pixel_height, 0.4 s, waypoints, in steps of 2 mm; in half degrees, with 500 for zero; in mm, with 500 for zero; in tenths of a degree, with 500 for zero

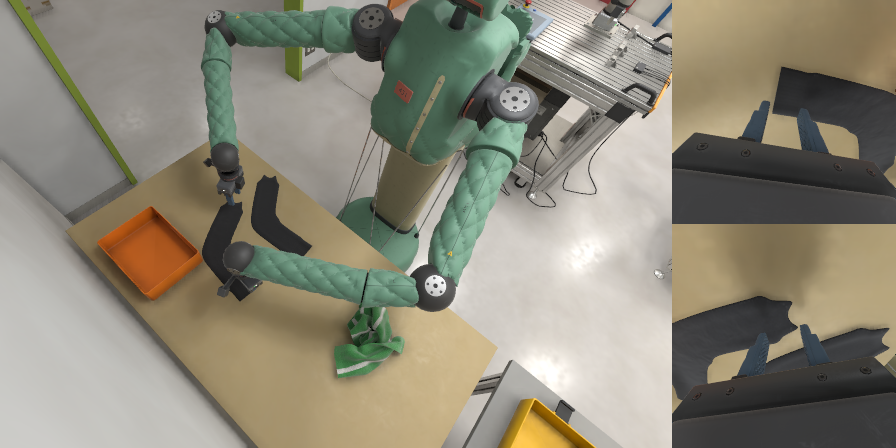R -262 1068 720, -1 100 -3, 25 3 97, 45. L -172 1065 389, -3 100 3, -70 -4 71, 40. Base. Camera 1924, 9 86 50, 99 -10 0

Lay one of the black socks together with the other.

R233195429500500500500 L247283428500500500500 B500500500
